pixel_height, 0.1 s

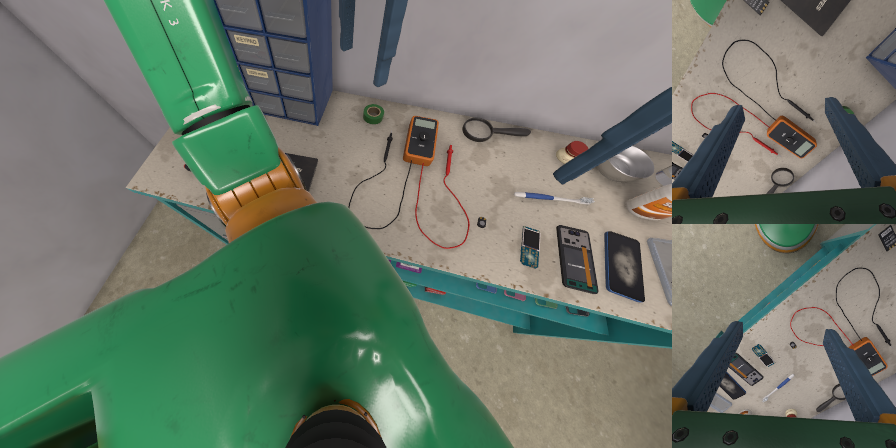R 195 131 59, 0 100 0, -50 0 87, 80. L 38 203 339, 0 100 0, -50 0 87, 80. Camera 510, 0 92 38, 100 0 0

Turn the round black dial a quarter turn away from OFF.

R641217379 L363056307
